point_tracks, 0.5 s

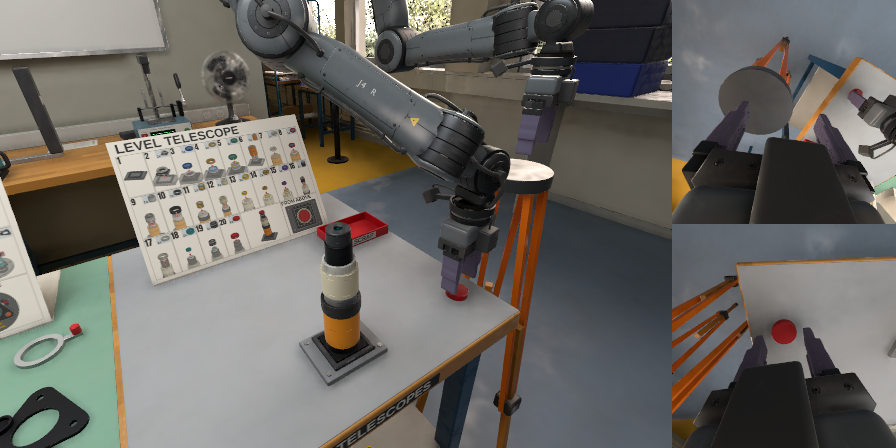R 225 96 614, 4 88 48, -75 35 -57, 54. L 390 -163 667, 4 88 48, -68 38 -63, 94. Base. Camera 1272, -4 -88 -48
0: (468.5, 217.7, 0.557)
1: (469.1, 267.4, 0.635)
2: (447.1, 285.0, 0.594)
10: (548.4, 74.8, 0.610)
11: (523.1, 147.6, 0.631)
12: (540.8, 134.6, 0.703)
base: (0.000, 0.000, 0.000)

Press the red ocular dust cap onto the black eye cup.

0: (466.0, 229.8, 0.569)
1: (467.1, 277.2, 0.647)
2: (445.4, 295.1, 0.605)
10: (548.5, 74.8, 0.609)
11: (523.2, 147.6, 0.631)
12: (540.9, 134.6, 0.703)
